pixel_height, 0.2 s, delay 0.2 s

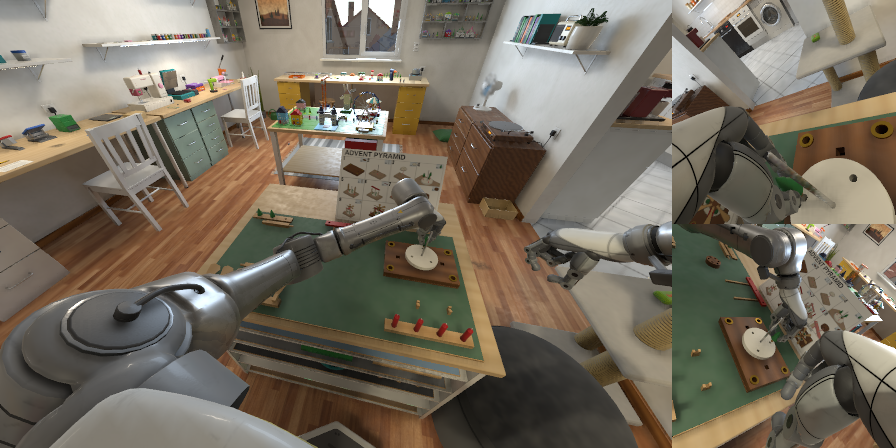R 451 406 295, 0 100 0, -42 0 91, 6, tips 17 35 123, 18 67 124, 7 47 80, -11 44 71. L 309 553 541, 1 100 1, -94 2 -34, 4, tips 16 -36 134, 18 -64 135, 7 -48 68, -11 -46 60. Base. Camera 648, 0 66 75, 100 0 0

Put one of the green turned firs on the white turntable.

R542273242500500500499t500501500i500499500m500500500r500500500 L425240093500500501496t501488496i501511496m500500500r500500500 B500500500
